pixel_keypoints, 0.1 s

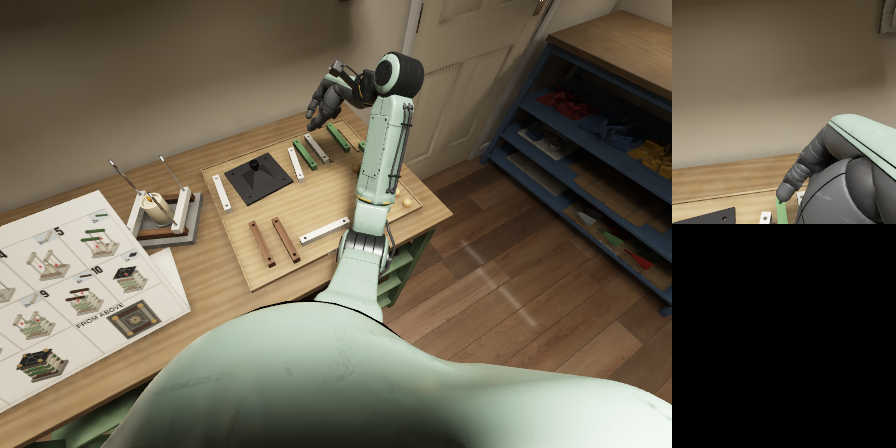R -61 -262 700, -63 48 61, -11 -84 53, 12, tips 19 34 148, 21 79 150, 8 52 89, -14 48 79. Base. Camera 628, 0 -55 -83

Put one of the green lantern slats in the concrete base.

R528296496494356501496340508t500500500i500500500m500500500r500500500 B500500500
